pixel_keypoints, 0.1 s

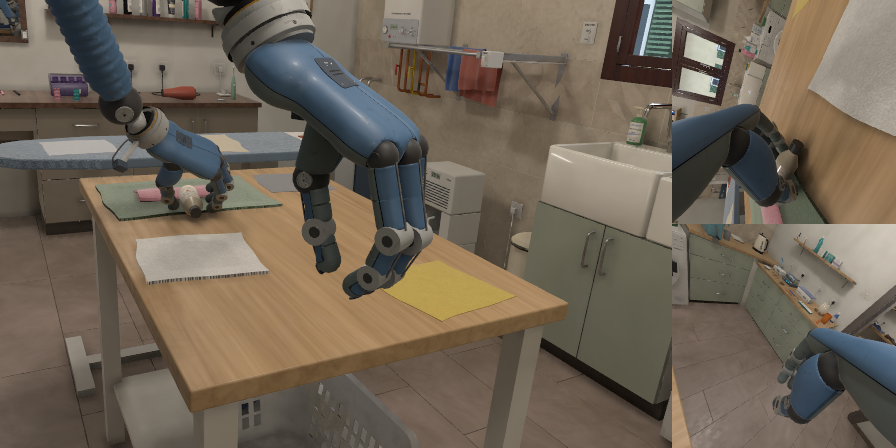R 17 35 616, -7 95 32, 88 21 -43, 29, tips 27 47 198, 37 102 200, 7 102 200, -22 102 194. L -339 -52 1408, -20 60 78, -96 1 -26, 61, tips 26 -31 198, 37 -118 200, 7 -117 200, -22 -118 194. Camera 448, 7 -95 -31

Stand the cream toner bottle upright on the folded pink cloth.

R525379500495541500537557500t499500501i500500500m500500499r500500500 L358415500344466502370466498t500490500i500511500m500513500r500512500
